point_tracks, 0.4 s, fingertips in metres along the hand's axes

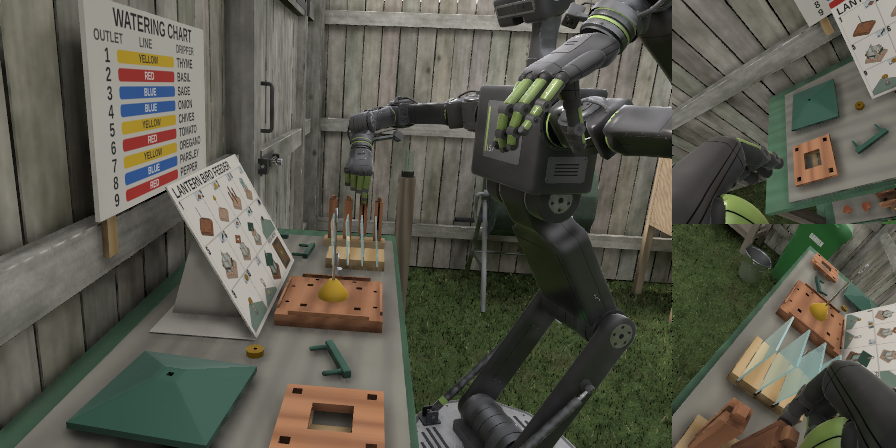R 76 -68 1434, -3 97 26, -8 25 -96, 8, tips 15 30 124, 16 61 125, 7 45 63, -10 42 56, -22 42 51. L 270 -109 684, -4 96 26, 97 -3 26, 96, tips 15 12 123, 21 -106 124, 4 -106 125, -13 -107 122, -28 -104 102. Base. Camera 1271, 4 -96 -26
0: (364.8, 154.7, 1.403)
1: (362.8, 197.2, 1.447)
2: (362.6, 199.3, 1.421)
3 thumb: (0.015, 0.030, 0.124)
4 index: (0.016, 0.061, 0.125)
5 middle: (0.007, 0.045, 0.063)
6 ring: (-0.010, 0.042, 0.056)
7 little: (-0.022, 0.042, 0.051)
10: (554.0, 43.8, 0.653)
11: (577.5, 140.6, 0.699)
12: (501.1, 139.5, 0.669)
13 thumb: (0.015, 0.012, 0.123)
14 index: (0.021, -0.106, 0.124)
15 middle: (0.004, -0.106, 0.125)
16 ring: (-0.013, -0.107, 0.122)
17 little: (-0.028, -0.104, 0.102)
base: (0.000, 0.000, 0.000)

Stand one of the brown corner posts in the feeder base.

0: (366.0, 138.0, 1.389)
1: (363.9, 181.7, 1.429)
2: (363.7, 183.0, 1.410)
3 thumb: (0.017, 0.048, 0.118)
4 index: (0.018, 0.044, 0.119)
7 little: (-0.021, 0.041, 0.051)
10: (553.9, 43.8, 0.653)
11: (577.4, 140.6, 0.699)
12: (501.0, 139.6, 0.669)
